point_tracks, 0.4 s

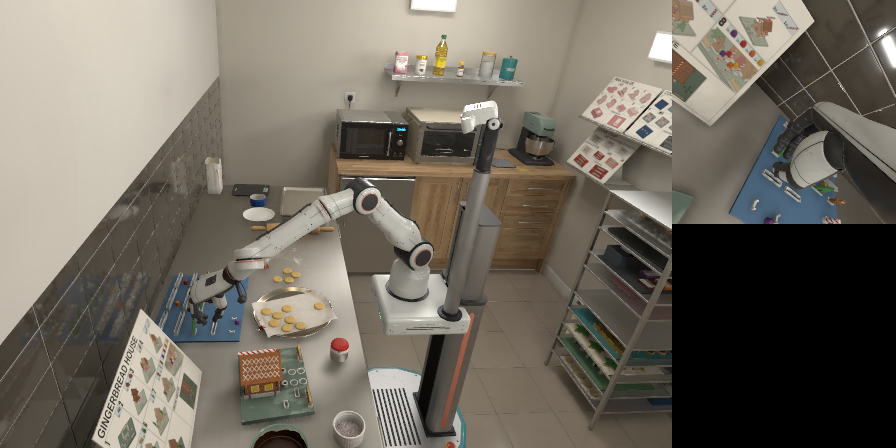R -423 314 1486, -11 76 64, -99 -2 -14, 14, tips 21 49 177, 34 84 178, 9 84 178, -14 57 94, -30 56 84. Base. Camera 1100, 6 -89 -46
0: (205.8, 293.3, 1.409)
1: (213.8, 316.9, 1.488)
2: (203.4, 317.0, 1.483)
3: (0.021, 0.049, 0.177)
4: (0.034, 0.084, 0.178)
5: (0.009, 0.084, 0.178)
6: (-0.014, 0.057, 0.094)
7: (-0.030, 0.056, 0.084)
base: (0.000, 0.000, 0.000)

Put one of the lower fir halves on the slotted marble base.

0: (188.2, 289.5, 1.442)
1: (196.9, 312.4, 1.523)
2: (185.8, 312.2, 1.518)
3: (0.021, 0.048, 0.177)
4: (0.034, 0.086, 0.178)
5: (0.009, 0.086, 0.178)
6: (-0.014, 0.056, 0.093)
